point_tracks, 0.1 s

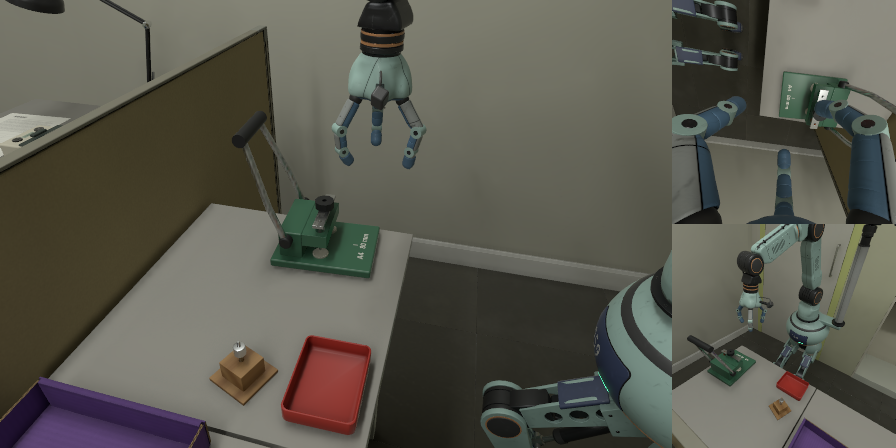R 63 -115 711, 0 82 57, -82 -33 47, 84, tips 0 -56 147, 41 24 147, -41 24 147. Base. Camera 557, 0 -82 -57
0: (379.3, 72.0, 0.642)
1: (404.7, 158.0, 0.687)
2: (347.3, 141.3, 0.735)
3: (0.000, -0.056, 0.147)
4: (0.041, 0.024, 0.147)
5: (-0.041, 0.024, 0.147)
base: (0.000, 0.000, 0.000)

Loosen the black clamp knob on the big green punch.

0: (368.2, 78.2, 0.658)
1: (378.9, 164.4, 0.695)
2: (352.4, 143.2, 0.758)
3: (0.000, -0.047, 0.147)
4: (0.031, 0.018, 0.147)
5: (-0.031, 0.018, 0.147)
